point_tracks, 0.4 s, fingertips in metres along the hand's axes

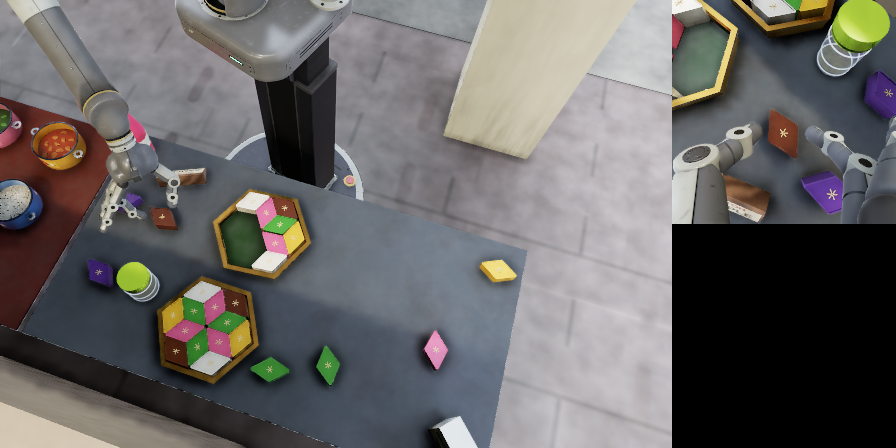R -449 -43 1270, 20 77 60, -91 38 -18, 55, tips 0 -40 176, 30 125 157, 0 39 178, -30 124 157. Camera 2034, 2 -40 -92
0: (133.5, 165.2, 1.198)
1: (169.2, 200.1, 1.277)
2: (139.8, 211.4, 1.263)
3 thumb: (0.000, -0.040, 0.176)
4 index: (0.030, 0.125, 0.157)
5 middle: (0.000, 0.039, 0.178)
6 ring: (-0.030, 0.124, 0.157)

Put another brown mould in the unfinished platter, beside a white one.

0: (136.0, 169.0, 1.215)
1: (171.3, 203.2, 1.294)
2: (141.9, 214.5, 1.280)
3 thumb: (0.000, -0.041, 0.176)
6 ring: (-0.030, 0.125, 0.157)
